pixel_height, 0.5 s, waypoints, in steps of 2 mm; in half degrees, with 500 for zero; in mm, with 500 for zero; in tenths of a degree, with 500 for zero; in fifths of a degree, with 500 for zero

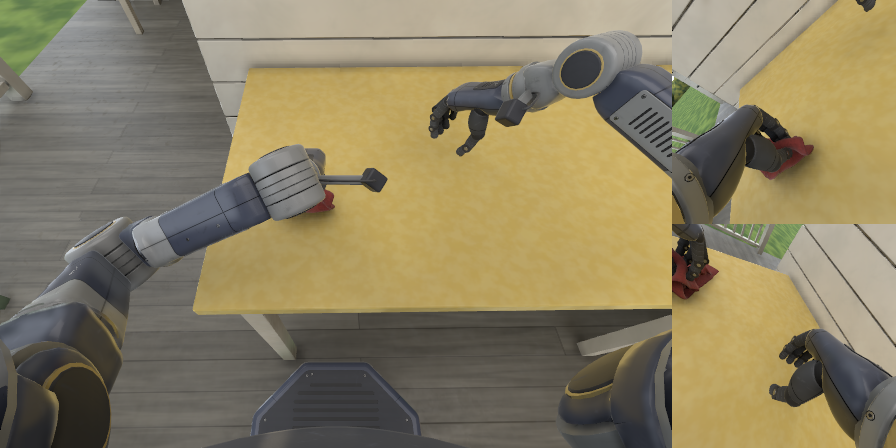R 214 410 442, -5 100 5, -65 -7 76, 43, tips 15 18 125, 21 76 125, 4 76 126, -12 77 121, -28 78 109. L -38 459 352, 1 99 10, 1 10 -99, 4, tips 13 -39 124, 21 -58 126, 4 -59 126, -13 -53 122, -27 -53 109. Base. Head 0 58. Camera 1313, 0 85 53, 100 0 0

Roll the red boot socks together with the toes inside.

R448139451500500500501t500500500i500500500m500499500r500500500l500499500 L314196427495503480496t508459476i499525488m501514493r501502499l500500500 E499500
